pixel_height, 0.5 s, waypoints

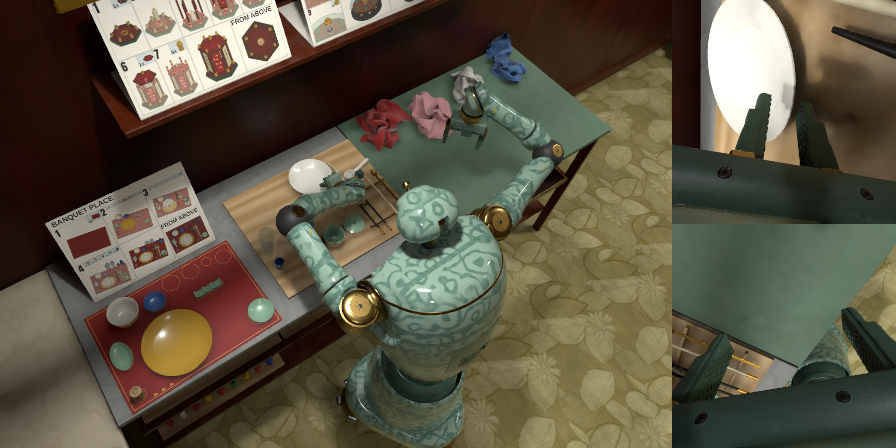R 461 1394 1213, -1 100 1, 97 1 -23, 99. L 15 1582 1149, -43 71 56, 42 70 -57, 24. Base. Camera 1627, 3 84 54, 100 -3 0

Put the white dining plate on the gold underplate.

R460141233 L324189034 B500500500
